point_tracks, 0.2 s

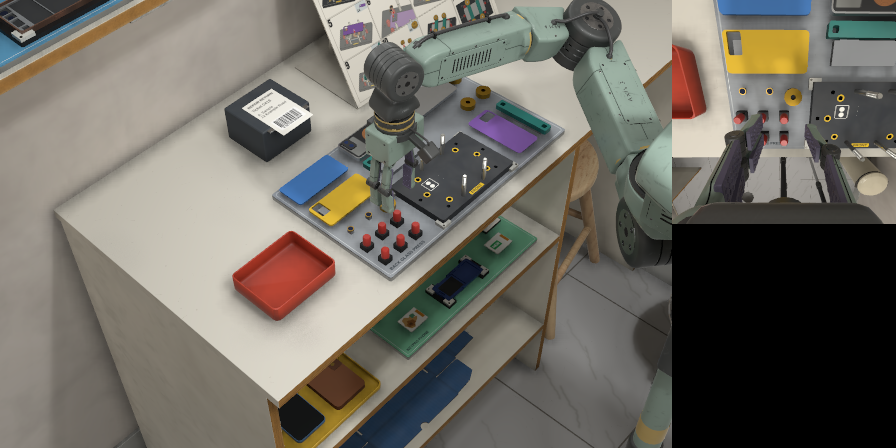R 100 -59 1600, 6 68 73, 70 -55 45, 53. Base. Camera 2080, -5 -68 -73
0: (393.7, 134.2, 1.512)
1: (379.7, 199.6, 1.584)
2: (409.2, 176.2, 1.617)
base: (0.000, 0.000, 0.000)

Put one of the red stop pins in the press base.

0: (393.8, 143.5, 1.530)
1: (384.9, 203.1, 1.608)
2: (403.0, 188.7, 1.629)
